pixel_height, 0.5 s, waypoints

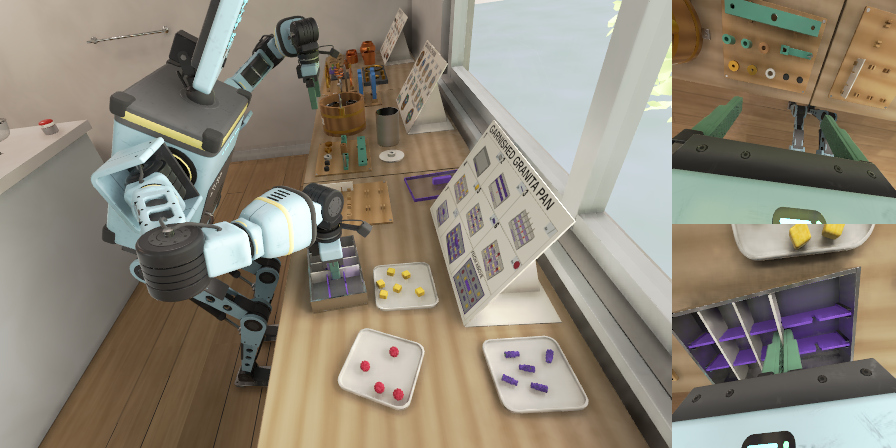R -82 623 624, 1 100 0, 11 0 -99, 2. L -121 402 1239, 1 100 0, -4 0 -100, 110. Base. Camera 659, -8 60 79, 99 13 0

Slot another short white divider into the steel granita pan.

R335275025500500500501 L315098257 B500500500
